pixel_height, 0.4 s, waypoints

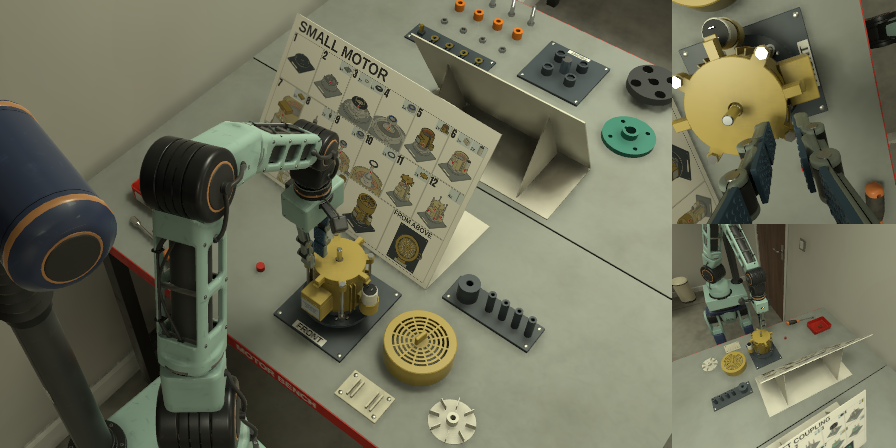R -28 1257 930, 0 100 0, -67 1 -74, 20. Base. Camera 1458, 1 78 62, 100 -1 0

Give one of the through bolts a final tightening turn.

R341274187499458500500
